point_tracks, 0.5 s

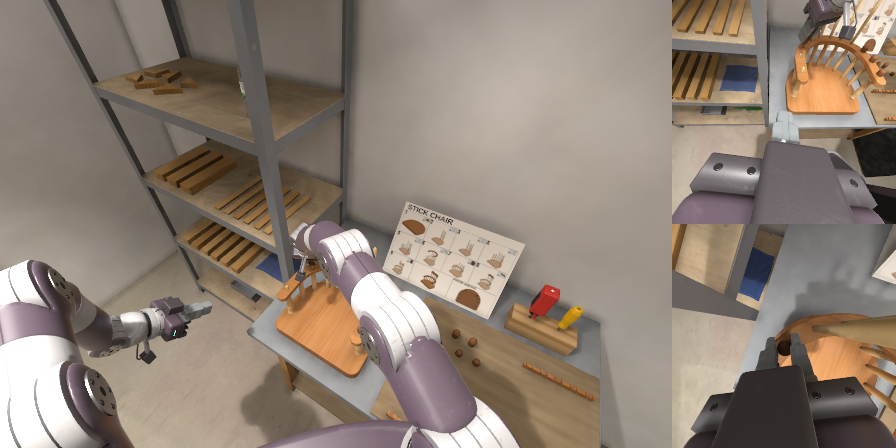R -81 118 1008, 1 36 93, 100 3 -2, 21. L -341 220 789, 53 -1 85, 75 48 -46, 0. Base. Camera 1777, 0 -73 -69
0: (307.5, 247.9, 0.897)
1: (304.8, 258.0, 1.009)
2: (317.1, 258.4, 1.008)
10: (157.7, 320.2, 0.687)
11: (206.9, 309.4, 0.785)
12: (202.7, 304.7, 0.794)
base: (0.000, 0.000, 0.000)

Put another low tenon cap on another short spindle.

0: (308.2, 251.8, 0.910)
1: (308.5, 261.4, 1.023)
2: (314.4, 261.6, 1.022)
10: (157.9, 320.2, 0.687)
11: (207.0, 309.4, 0.785)
12: (202.7, 304.7, 0.794)
